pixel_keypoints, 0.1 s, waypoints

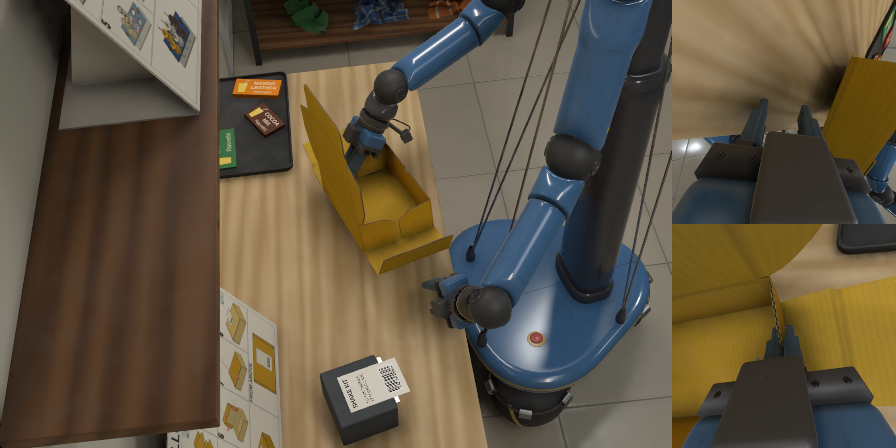R 23 -113 2080, -43 81 40, -35 -56 76, 6. L 196 144 1841, -34 -1 94, -32 -94 -13, 44. Base. Camera 1580, -8 -62 -78

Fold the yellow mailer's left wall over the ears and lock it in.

R533359503511429504508423501 L622609504589578504599623504 B500500500
